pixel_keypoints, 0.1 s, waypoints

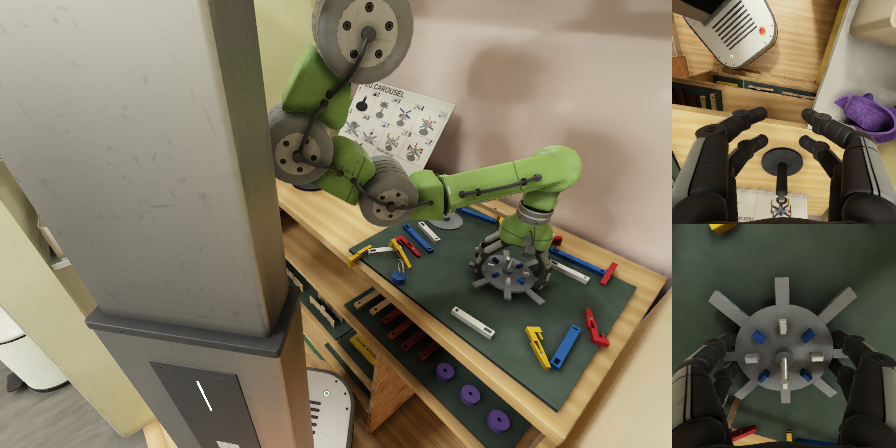R 384 107 731, -1 80 59, -93 -23 30, 104, tips 18 -60 147, 18 60 147, -18 61 147, -18 -61 147. L -259 -161 892, 7 75 66, -73 -41 55, 38, tips 18 27 147, 18 -27 147, -18 -27 147, -18 27 147. Base. Camera 558, 0 -80 -60

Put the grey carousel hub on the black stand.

R688506499698580501642560498t500503500i500491501m500491501r500509501 L392349500t500500500i500500500m500500500r500500500 B500500500
